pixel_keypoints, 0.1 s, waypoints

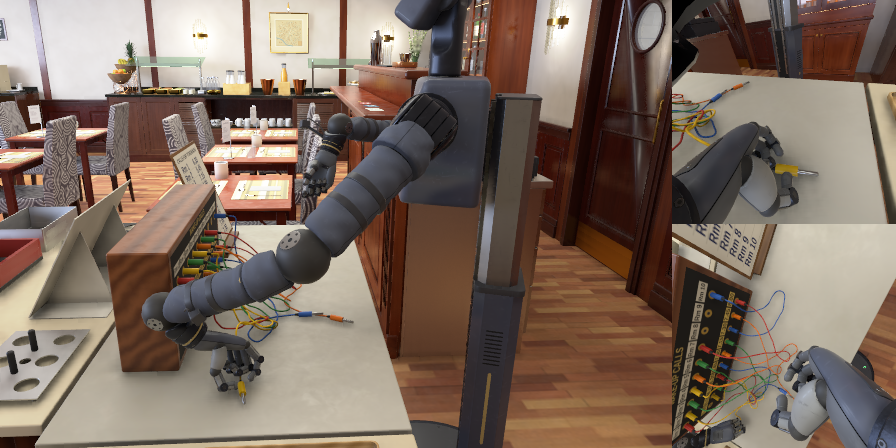R -89 -94 1418, -38 64 -66, -14 67 73, 11, tips 17 29 106, 17 66 108, 6 43 74, -10 41 66, -21 39 59. L -185 326 1011, 32 95 -5, -72 21 -67, 14, tips 18 -27 107, 18 -68 107, 6 -43 74, -10 -41 66, -21 -39 60. Camera 635, 1 -95 -31

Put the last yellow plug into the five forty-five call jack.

R484412500468441497467456502t500500500i500501500m500501499r500500500l501500500 L389665505401755507413747503t500500500i500500500m500500500r500500500l500500500
